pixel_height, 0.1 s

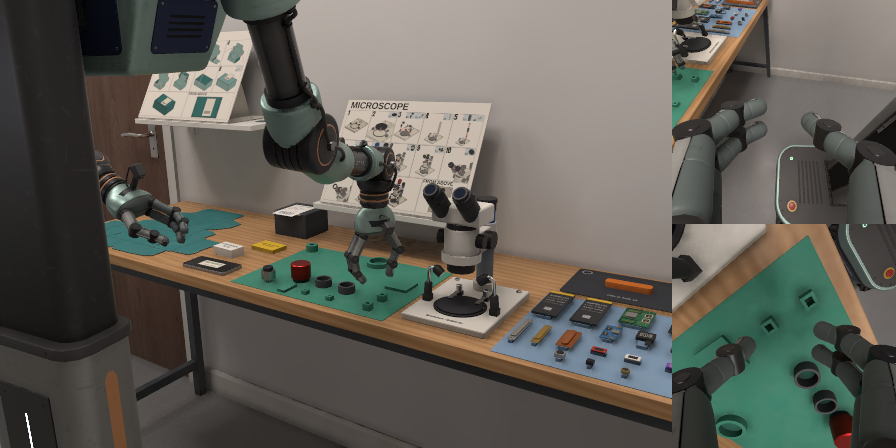R 68 462 1262, -1 100 1, -92 0 -39, 50, tips 0 -34 146, 12 34 147, -12 33 147. L -317 327 1123, 77 47 -43, -49 0 -87, 30, tips 0 24 145, 12 -23 146, -12 -23 146. Base. Camera 532, -1 27 96, 100 3 0

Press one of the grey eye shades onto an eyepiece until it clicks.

R374273065499498499501t500500500i500500500m500500500 L170235205500500500501t500500500i500500500m500499501
